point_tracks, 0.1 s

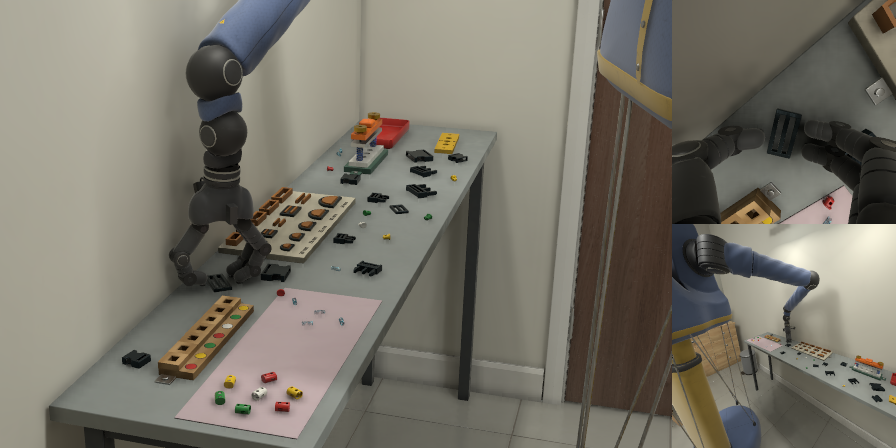R -200 96 1786, -7 93 37, 86 -13 50, 44, tips 0 -34 158, 15 33 160, -15 32 160. Base. Camera 722, 1 -94 -35
0: (219.7, 213.9, 1.741)
1: (200.3, 282.5, 1.770)
2: (234.6, 276.4, 1.802)
3: (0.000, -0.034, 0.158)
4: (0.015, 0.033, 0.160)
5: (-0.015, 0.032, 0.160)
base: (0.000, 0.000, 0.000)

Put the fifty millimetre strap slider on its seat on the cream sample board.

0: (220.5, 215.3, 1.742)
1: (200.8, 283.7, 1.771)
2: (235.1, 277.8, 1.803)
3: (0.000, -0.035, 0.159)
